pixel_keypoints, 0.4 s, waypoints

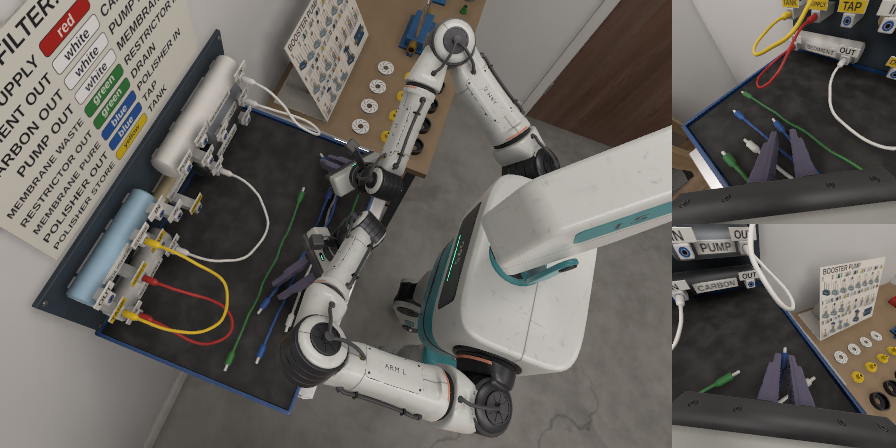R -20 -158 1124, -46 -30 84, 83 -49 28, 12. L -122 145 994, -71 51 49, -42 -86 30, 21. Base. Camera 1030, 10 -37 -92

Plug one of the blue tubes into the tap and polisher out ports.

R514420500488410501495404498 L464551507430594496443613501 B500500500
